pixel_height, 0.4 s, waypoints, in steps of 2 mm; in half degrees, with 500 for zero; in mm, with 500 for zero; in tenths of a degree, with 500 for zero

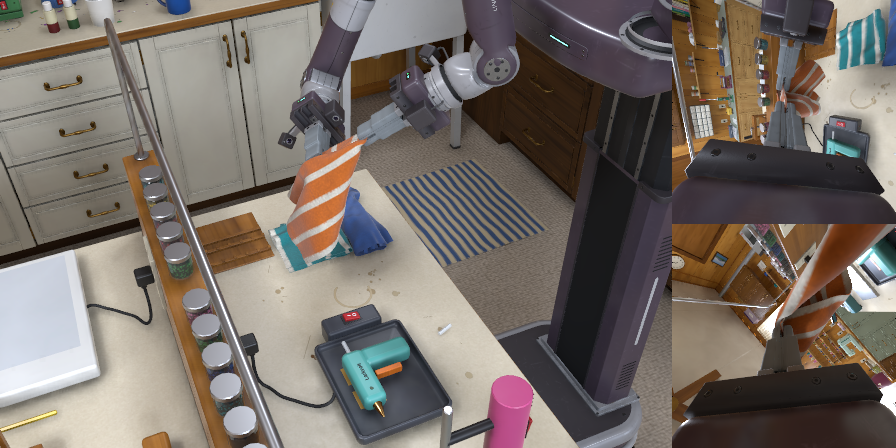R -63 691 993, -2 4 -100, 55 83 2, 3. L 21 639 977, -83 56 3, 56 83 1, 3. Base. Camera 1780, -3 64 77, 100 4 0

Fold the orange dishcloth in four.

R315155545500500504497 L367133571501500504502 B500500500
